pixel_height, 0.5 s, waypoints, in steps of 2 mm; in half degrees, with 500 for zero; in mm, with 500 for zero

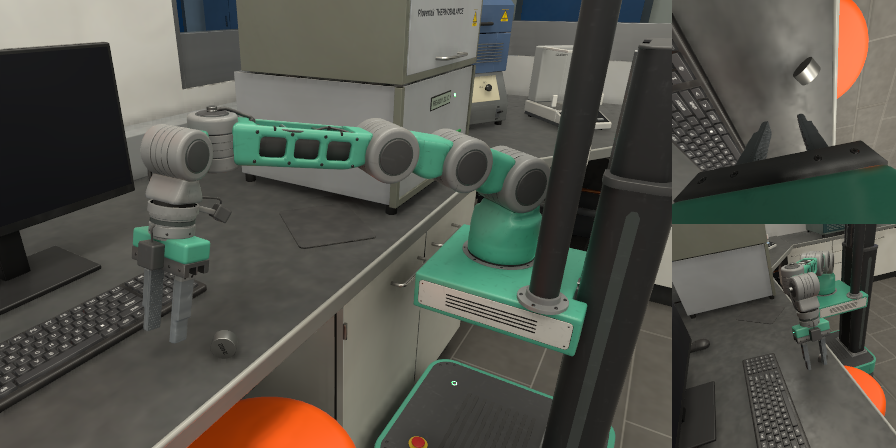R -256 444 616, -13 97 -22, 85 0 -53, 46. Camera 1275, 0 41 91, 100 0 0

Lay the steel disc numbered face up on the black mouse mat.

R218312416490435503518
